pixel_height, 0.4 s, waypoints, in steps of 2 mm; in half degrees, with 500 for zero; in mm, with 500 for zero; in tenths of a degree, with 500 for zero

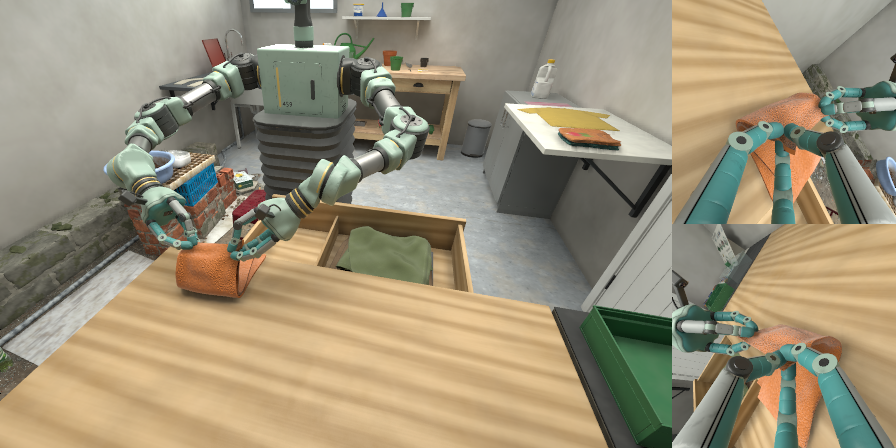R -310 410 522, 68 46 -56, -52 85 7, 0, tips 0 -4 145, 9 -2 146, -4 9 147. L -204 410 497, -80 54 -26, -58 -80 15, 2, tips 0 8 147, 8 -4 148, -8 -7 148. Base. Camera 1358, 0 57 82, 100 -1 0

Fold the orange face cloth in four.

R198239466509500498548t500528478i461485463m535473461 L241246466509500498546t500467475i461521461m538524460 B499500500
